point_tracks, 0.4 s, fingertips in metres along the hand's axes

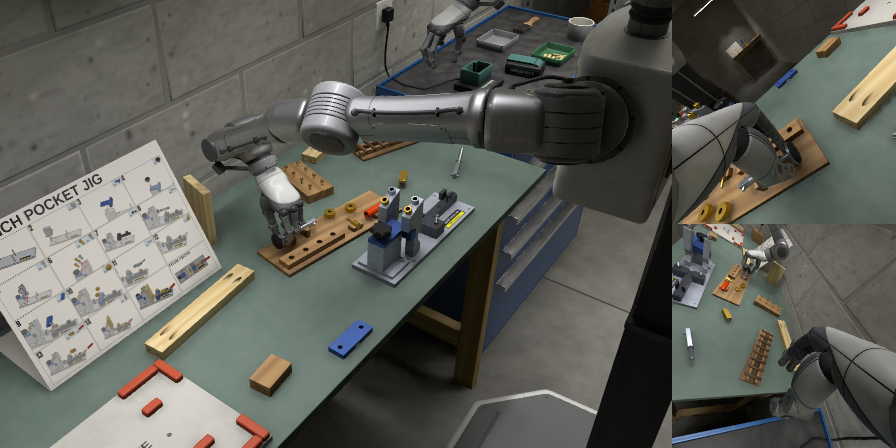R 288 -438 1868, 1 81 59, -93 22 -30, 51, tips 13 17 134, 25 85 136, 7 85 135, -11 44 71. L -118 28 1519, 4 83 56, -68 -39 62, 9, tips 16 -32 134, 16 -68 136, 7 -47 80, -11 -44 71. Base. Camera 1806, 0 -81 -59
0: (446.8, 15.1, 1.797)
1: (454.5, 57.1, 1.878)
2: (430.9, 61.2, 1.857)
3 thumb: (0.013, 0.017, 0.134)
4 index: (0.025, 0.085, 0.136)
5 middle: (0.007, 0.085, 0.135)
6 ring: (-0.011, 0.044, 0.071)
10: (276.2, 188.8, 1.452)
11: (276.7, 233.4, 1.528)
12: (285.2, 238.8, 1.510)
13 thumb: (0.016, -0.032, 0.134)
14 index: (0.016, -0.068, 0.136)
15 middle: (0.007, -0.047, 0.080)
16 ring: (-0.011, -0.044, 0.071)
base: (0.000, 0.000, 0.000)

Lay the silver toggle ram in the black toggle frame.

0: (446.8, 15.1, 1.797)
1: (454.5, 57.1, 1.878)
2: (431.0, 61.2, 1.857)
3 thumb: (0.013, 0.016, 0.134)
10: (276.3, 188.8, 1.452)
11: (277.6, 233.9, 1.526)
12: (284.4, 238.2, 1.512)
13 thumb: (0.017, -0.036, 0.134)
14 index: (0.017, -0.062, 0.136)
